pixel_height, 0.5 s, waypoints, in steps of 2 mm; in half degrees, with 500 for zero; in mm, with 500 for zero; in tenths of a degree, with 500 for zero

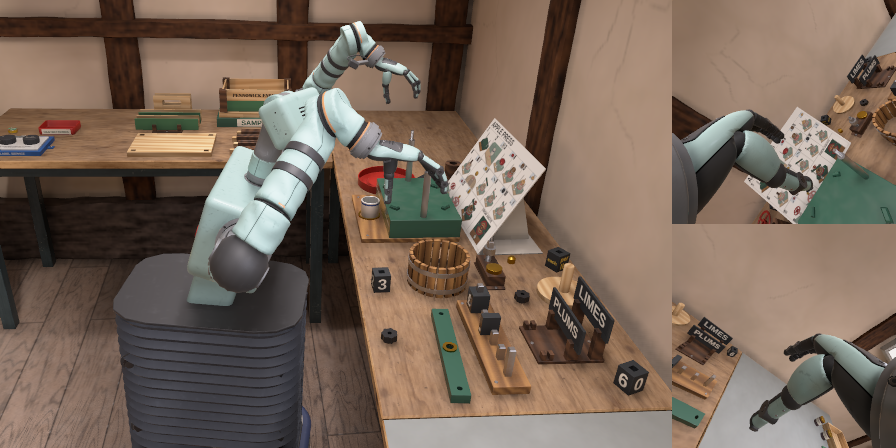R 152 466 1009, 34 94 -5, 93 -34 -14, 81, tips 13 -10 103, 18 89 104, 3 90 105. L 193 497 1691, 26 96 -6, -94 26 22, 63, tips 13 -2 105, 11 -77 105, 2 -77 105. Base. Camera 1689, 1 47 88, 100 -3 0

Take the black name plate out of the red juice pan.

R414191612500500500500 L401096596500500500500t500500500i499499500m501500500 B489490422
